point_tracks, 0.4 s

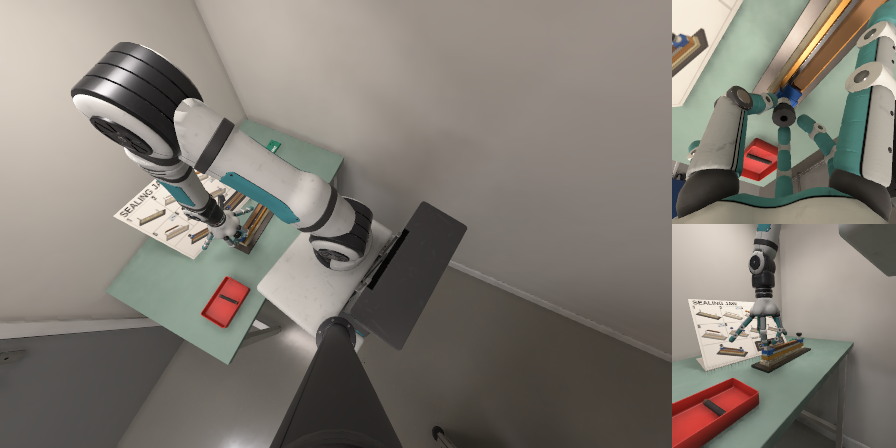R -388 39 872, 0 36 93, 74 63 -24, 36, tips 0 -26 147, 109 -36 133, 15 21 147, -15 21 147, -113 -37 129. Base. Camera 927, 0 -36 -93
0: (220.7, 221.7, 0.760)
1: (230.8, 228.3, 0.879)
2: (239.9, 237.5, 0.866)
3: (0.000, -0.026, 0.147)
4: (0.109, -0.036, 0.133)
5: (0.015, 0.021, 0.147)
6: (-0.015, 0.021, 0.147)
7: (-0.113, -0.037, 0.129)
base: (0.000, 0.000, 0.000)

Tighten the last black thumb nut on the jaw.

0: (220.5, 221.7, 0.760)
1: (229.5, 229.7, 0.877)
2: (241.0, 236.1, 0.868)
4: (0.114, -0.037, 0.128)
